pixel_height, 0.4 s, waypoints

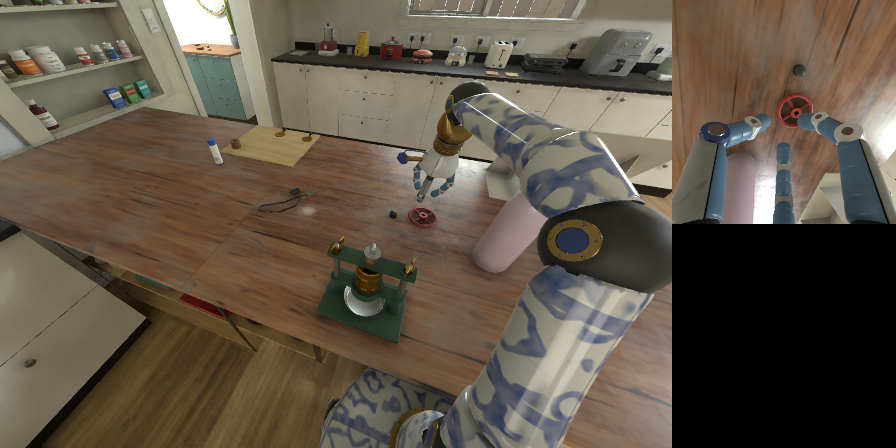R 250 399 514, 0 98 18, 56 -15 81, 37, tips 0 -26 147, 23 13 147, -23 13 147. Base. Head 20 46. Camera 557, 0 72 70, 100 0 0

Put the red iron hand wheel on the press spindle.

R427205060479469499501t500500501i500500500m500500500 B500500500
